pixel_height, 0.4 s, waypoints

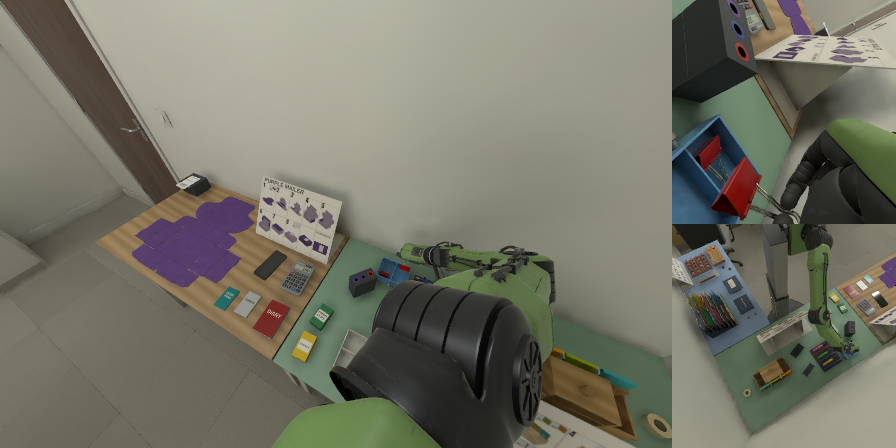R 291 756 534, 14 89 44, -90 -6 42, 0, tips 18 35 107, 19 56 108, 7 44 67, -10 42 60. Base. Head -49 46. Camera 867, 0 72 70, 100 0 0

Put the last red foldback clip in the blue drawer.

R403264075517493504499t500502499i500498499m500500500r500500500 B500500500
